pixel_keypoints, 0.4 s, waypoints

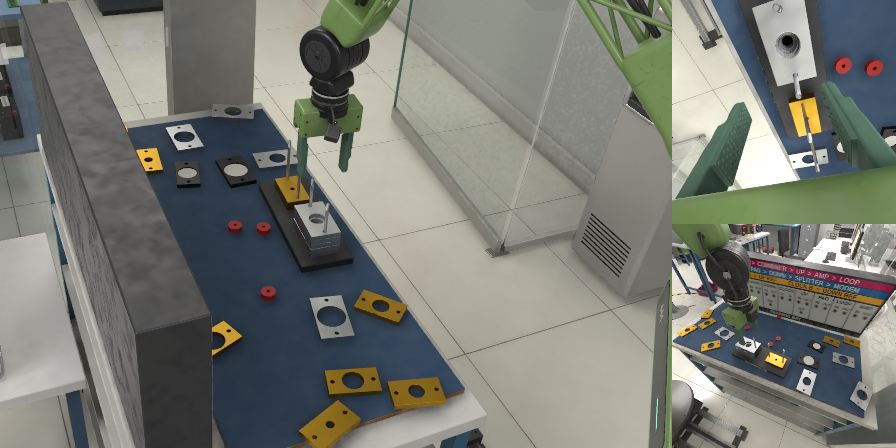R -25 -101 1433, -10 78 62, -93 15 -32, 70. Base. Camera 973, 9 -78 -62

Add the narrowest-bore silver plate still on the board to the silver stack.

R491332502508412502462421502 B554447415
